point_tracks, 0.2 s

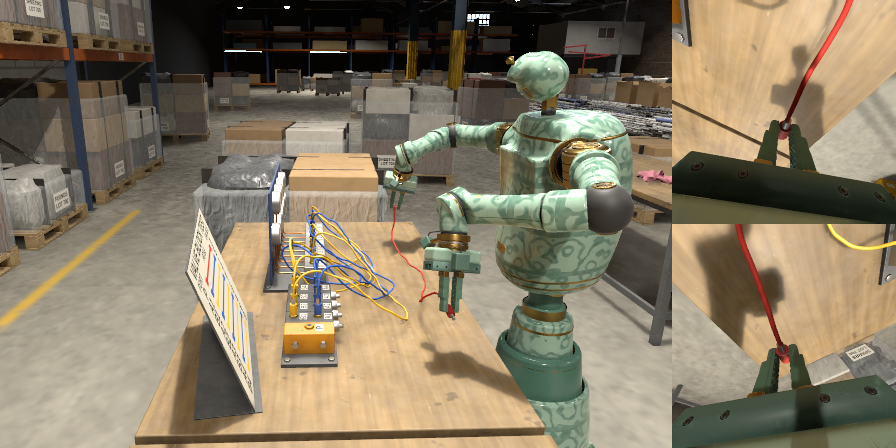R 214 -68 1917, -11 80 59, -97 -20 9, 15. L 239 174 1125, -8 100 -6, 95 9 28, 15. Base. Camera 610, 1 -96 -28
0: (400.6, 175.5, 1.846)
1: (399.3, 204.9, 1.915)
2: (389.7, 203.0, 1.919)
10: (451.9, 248.6, 1.131)
11: (455.7, 305.8, 1.130)
12: (440.8, 305.0, 1.120)
base: (0.000, 0.000, 0.000)

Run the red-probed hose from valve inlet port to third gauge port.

0: (398.8, 168.0, 1.807)
1: (394.4, 199.7, 1.866)
2: (388.8, 198.2, 1.869)
10: (446.3, 231.3, 1.117)
11: (442.4, 288.0, 1.126)
12: (434.3, 287.4, 1.118)
